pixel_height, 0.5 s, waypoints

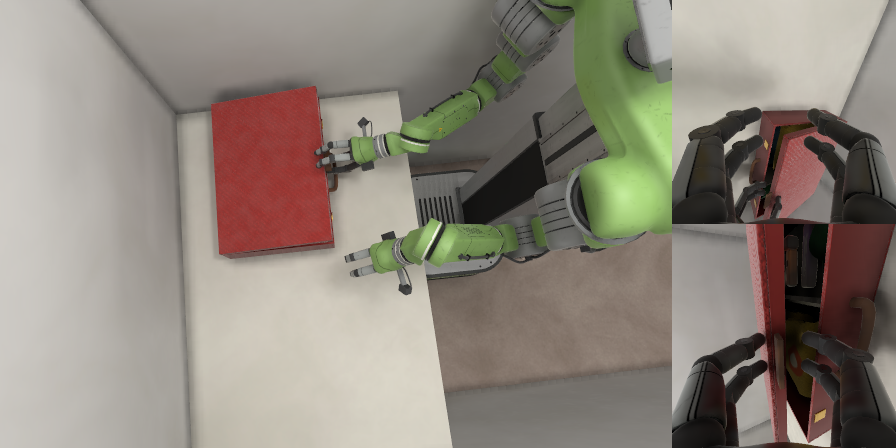R -37 1120 394, -91 40 -11, 40 91 5, 40, tips 18 -28 147, 18 28 147, -18 28 147, -18 -29 146. L 61 1036 109, -49 87 -6, -83 -49 -27, 50, tips 19 33 147, 18 -33 147, -18 -33 146, -18 33 147. Base. Camera 1257, -1 98 19, 100 1 0

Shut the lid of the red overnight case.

R326162127500500500499t501501500i500500500m500500500r500501500 L363262222500500500501t500500500i500499500m500500500r500501500 B500500500
